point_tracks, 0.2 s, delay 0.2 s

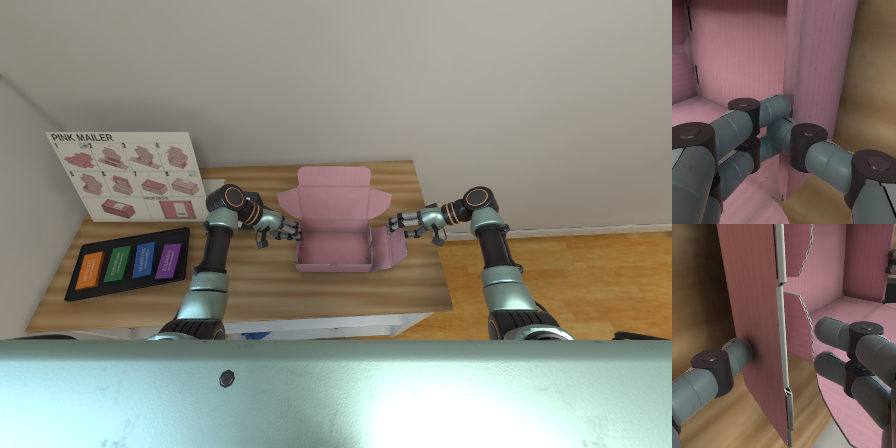R 180 22 764, -78 30 55, -63 -40 -67, 37, tips 0 -28 145, 12 26 146, -12 26 146. L -121 39 769, 61 40 69, -80 30 53, 0, tips 0 -1 141, 12 -5 147, -12 -4 147. Base. Head 0 60. Camera 770, 0 -50 -86
0: (434.3, 217.9, 0.698)
1: (399.1, 233.9, 0.783)
2: (390.2, 226.7, 0.745)
3: (0.000, -0.028, 0.145)
4: (0.012, 0.026, 0.146)
5: (-0.012, 0.026, 0.146)
10: (263.4, 219.8, 0.687)
11: (292.7, 236.8, 0.775)
12: (297.4, 235.0, 0.764)
13: (0.000, -0.001, 0.141)
14: (0.012, -0.005, 0.147)
15: (-0.012, -0.004, 0.147)
base: (0.000, 0.000, 0.000)
head: (0.001, 1.042)

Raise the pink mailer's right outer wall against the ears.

0: (434.7, 224.7, 0.730)
1: (400.8, 241.3, 0.829)
2: (387.7, 225.8, 0.741)
3: (0.000, -0.059, 0.146)
4: (0.012, 0.056, 0.146)
5: (-0.012, 0.056, 0.146)
10: (264.0, 221.0, 0.691)
11: (292.9, 237.9, 0.779)
12: (297.6, 236.1, 0.768)
13: (0.000, 0.001, 0.143)
14: (0.012, 0.001, 0.145)
15: (-0.012, 0.002, 0.145)
